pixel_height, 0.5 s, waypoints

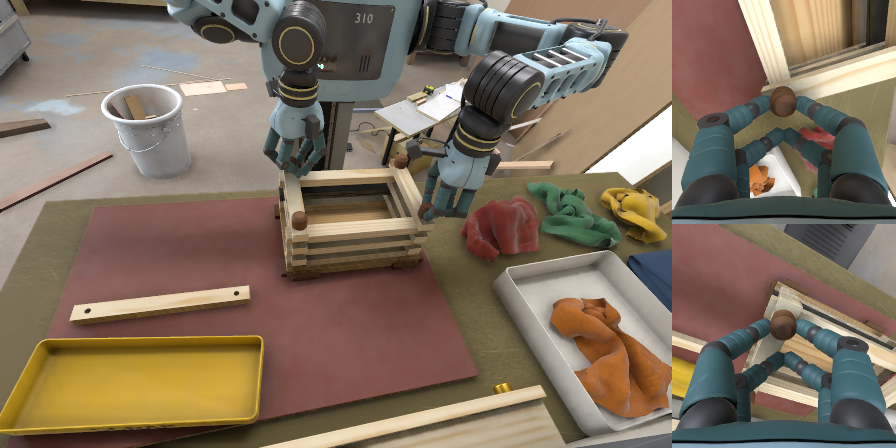R -28 386 463, 0 100 0, 80 0 60, 20, tips 19 -19 130, 19 17 131, -19 6 127, -19 -5 127. L 229 386 384, 0 100 0, 11 0 99, 20, tips 18 17 130, 19 -19 131, -19 -6 127, -19 5 127. Base. Camera 551, 9 76 65, 99 -12 0

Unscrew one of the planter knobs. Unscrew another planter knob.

R300158166500362500485t500516494i500477489m500488493r500513493 L430199165499362500485t500484494i500525489m500512494r500488493 B500500500
